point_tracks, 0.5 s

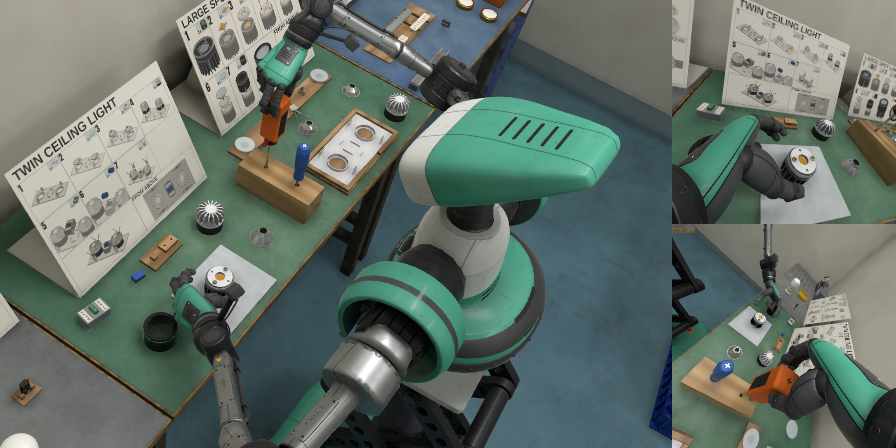R -121 -250 1633, -23 60 77, -50 60 -62, 36, tips 17 20 124, 24 71 125, 6 71 125, -10 43 56, -22 42 51. L -249 124 1546, 21 -19 96, 90 42 -11, 78, tips 15 0 125, 24 -93 125, 6 -93 125, -10 -41 66, -21 -39 59. Base. Camera 1384, 18 -62 -77
0: (287.6, 59.8, 1.541)
1: (284.1, 96.8, 1.650)
2: (269.6, 110.3, 1.616)
3: (0.017, 0.020, 0.124)
4: (0.024, 0.071, 0.125)
5: (0.006, 0.071, 0.125)
6: (-0.010, 0.043, 0.056)
7: (-0.022, 0.042, 0.051)
10: (185.3, 303.5, 1.431)
11: (231.2, 296.3, 1.540)
12: (187.4, 275.1, 1.551)
13: (0.015, 0.000, 0.125)
14: (0.024, -0.093, 0.125)
15: (0.006, -0.093, 0.125)
16: (-0.010, -0.041, 0.066)
17: (-0.021, -0.039, 0.059)
base: (0.000, 0.000, 0.000)

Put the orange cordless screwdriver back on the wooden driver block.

0: (285.0, 75.3, 1.572)
1: (279.8, 112.4, 1.676)
2: (269.4, 122.3, 1.651)
3: (0.021, 0.061, 0.108)
4: (0.022, 0.050, 0.119)
5: (0.006, 0.050, 0.117)
10: (185.3, 303.6, 1.431)
11: (231.3, 296.4, 1.540)
12: (187.3, 275.2, 1.551)
14: (0.024, -0.094, 0.125)
